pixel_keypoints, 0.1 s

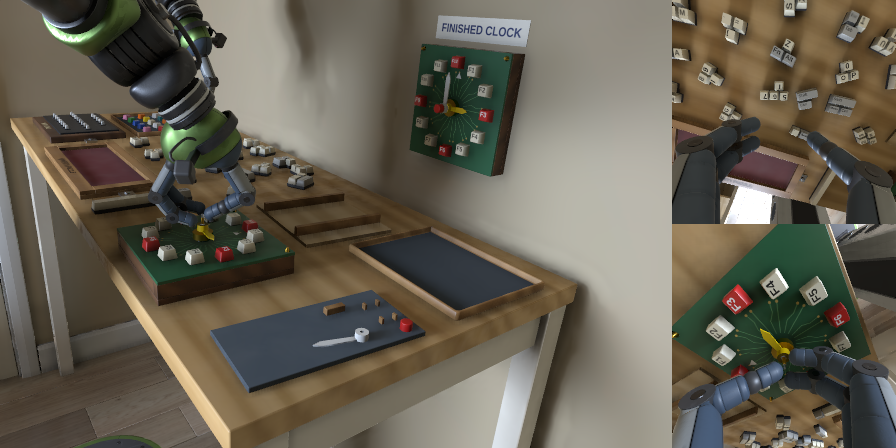R -170 -5 675, -13 81 58, -99 -7 -12, 3, tips 0 -10 128, 12 13 131, -12 7 128. L -278 -239 1030, -6 93 37, 77 27 -58, 50, tips 0 34 145, 12 -34 146, -12 -33 147. Base. Camera 1129, 6 -93 -37

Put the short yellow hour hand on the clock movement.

R370350479387482480359478481t500493500i500505500m500509501 L355220500368320501348313498t500500500m500500500 B500500500
